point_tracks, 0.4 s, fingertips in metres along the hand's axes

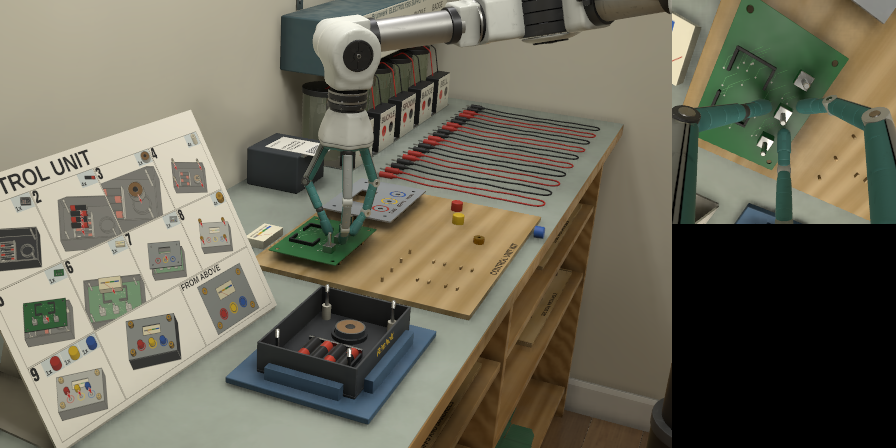R 8 12 1498, -4 93 38, 91 19 -37, 30, tips 0 -21 199, 18 11 199, -18 11 199. Base. Camera 616, 5 -93 -37
0: (343.7, 159.2, 1.453)
1: (326.2, 227.6, 1.507)
2: (354.5, 233.6, 1.489)
3 thumb: (0.000, -0.021, 0.199)
4 index: (0.018, 0.011, 0.199)
5 middle: (-0.018, 0.011, 0.199)
base: (0.000, 0.000, 0.000)

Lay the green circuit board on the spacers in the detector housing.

0: (343.3, 163.8, 1.456)
1: (326.8, 232.1, 1.509)
2: (352.8, 237.8, 1.492)
3 thumb: (0.000, -0.019, 0.199)
4 index: (0.016, 0.009, 0.199)
5 middle: (-0.015, 0.009, 0.199)
